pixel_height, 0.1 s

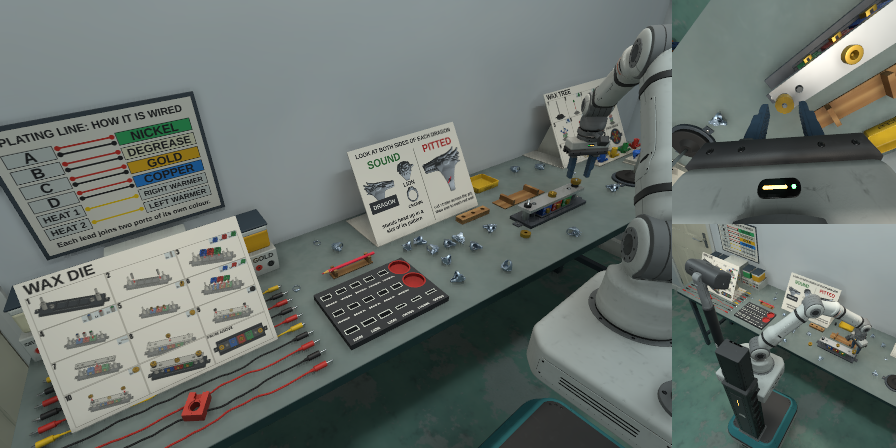R 747 568 1118, 1 100 1, -100 0 6, 42. Base. Camera 670, -5 53 85, 100 9 0

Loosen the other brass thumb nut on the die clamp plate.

R576178083500500500500 B500500500
